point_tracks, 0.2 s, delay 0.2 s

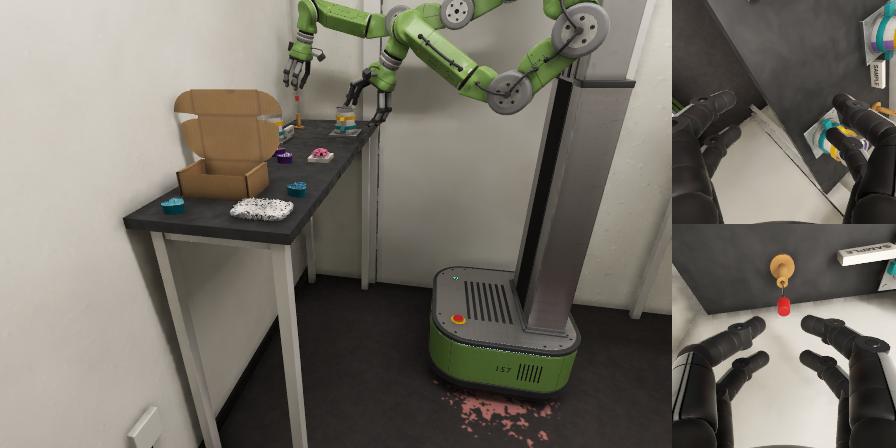R -153 -519 1452, -28 81 52, -36 41 -84, 30, tips 18 -23 147, 18 23 146, -18 23 147, -18 -23 147. L 80 -332 1158, -41 67 62, -63 -70 33, 85, tips 18 51 147, 18 -51 147, -18 -50 147, -18 50 147. Base. Camera 1115, -3 -90 -43
0: (301.2, 49.5, 1.390)
1: (296.6, 82.4, 1.473)
2: (290.5, 83.9, 1.431)
3: (0.018, -0.023, 0.147)
4: (0.018, 0.023, 0.146)
5: (-0.018, 0.023, 0.147)
6: (-0.018, -0.023, 0.147)
10: (381.7, 74.0, 1.083)
11: (350.5, 100.1, 1.175)
12: (373.8, 121.6, 1.140)
13: (0.018, 0.051, 0.147)
14: (0.018, -0.051, 0.147)
15: (-0.018, -0.050, 0.147)
16: (-0.018, 0.050, 0.147)
base: (0.000, 0.000, 0.000)

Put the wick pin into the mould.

0: (299.4, 60.0, 1.408)
1: (294.9, 91.9, 1.491)
2: (288.8, 93.6, 1.449)
4: (0.018, 0.024, 0.146)
10: (381.6, 74.0, 1.083)
11: (350.4, 100.1, 1.175)
12: (373.8, 121.6, 1.140)
14: (0.018, -0.050, 0.147)
16: (-0.018, 0.051, 0.147)
